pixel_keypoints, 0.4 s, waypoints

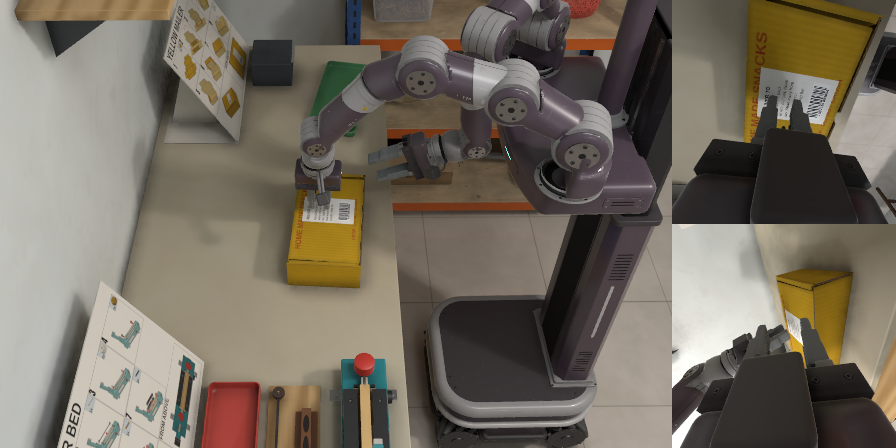R 94 -128 1766, -92 23 32, 39 64 66, 44. L -35 -51 1737, 1 54 84, 100 5 -5, 21. Base. Camera 1344, 0 -68 -73

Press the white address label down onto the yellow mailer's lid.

R590368506536377508547406507 L498411514509471506488470506 B500500500
